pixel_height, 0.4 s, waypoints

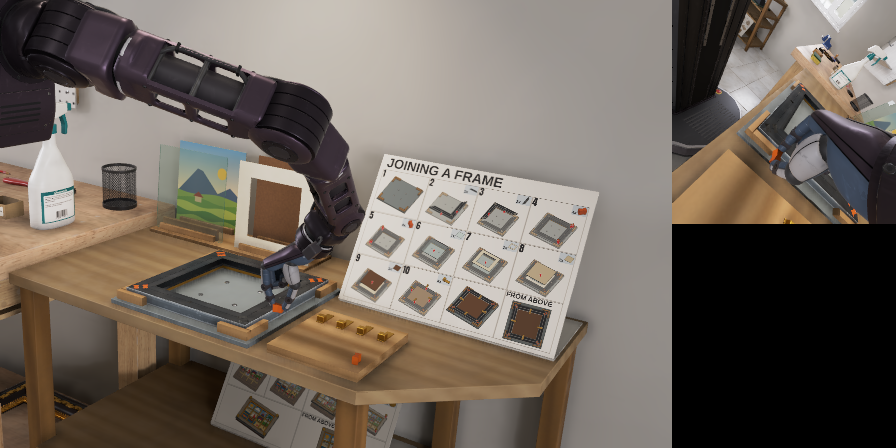R -65 528 1243, 0 100 0, -90 0 44, 3, tips 13 27 104, 14 48 105, 5 38 53, -8 35 47, -18 35 43. Base. Camera 585, 2 29 96, 100 -6 0

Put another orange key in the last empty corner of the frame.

R245298054500431500497t502509497i501491496m500500500r500500500l501499501 B500500500
